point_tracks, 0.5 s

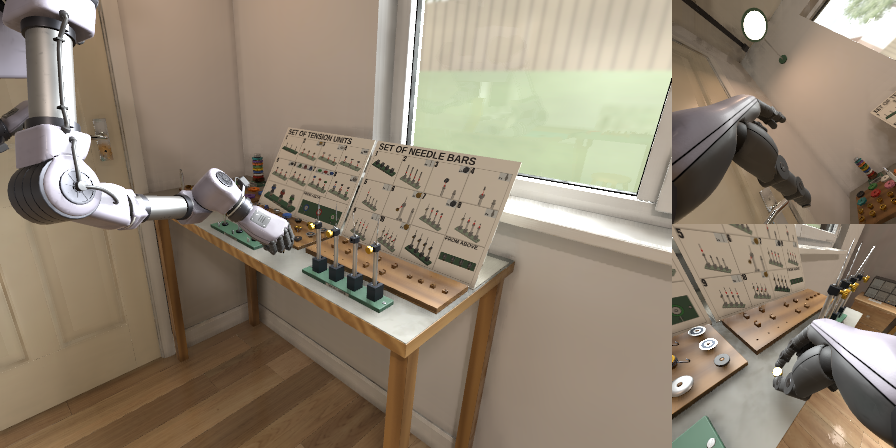R -136 59 969, 16 69 71, 93 13 -34, 2, tips 14 35 124, 22 60 125, 5 44 69, -11 40 61, -27 39 55. L -790 -290 1119, 51 8 85, -34 93 12, 96, tips 15 12 123, 26 -105 124, 5 -106 125, -16 -106 122, -40 -102 103. Base. Camera 434, 1 -94 -35
0: (267.3, 212.6, 0.884)
1: (277.0, 245.7, 0.973)
2: (284.8, 247.0, 0.965)
3: (0.014, 0.035, 0.124)
4: (0.022, 0.060, 0.125)
5: (0.005, 0.044, 0.069)
6: (-0.011, 0.040, 0.061)
7: (-0.027, 0.039, 0.055)
10: (12.8, 109.5, 1.017)
11: (58.4, 142.3, 1.126)
12: (68.6, 103.9, 1.113)
13: (0.015, 0.012, 0.123)
14: (0.026, -0.105, 0.124)
15: (0.005, -0.106, 0.125)
16: (-0.016, -0.106, 0.122)
17: (-0.040, -0.102, 0.103)
base: (0.000, 0.000, 0.000)

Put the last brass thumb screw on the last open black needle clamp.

0: (263.2, 228.5, 0.867)
1: (276.8, 248.6, 0.974)
2: (283.4, 251.2, 0.967)
3: (0.015, 0.038, 0.123)
4: (0.022, 0.057, 0.124)
6: (-0.011, 0.041, 0.061)
10: (12.8, 109.4, 1.017)
11: (58.4, 142.3, 1.126)
12: (68.6, 103.9, 1.113)
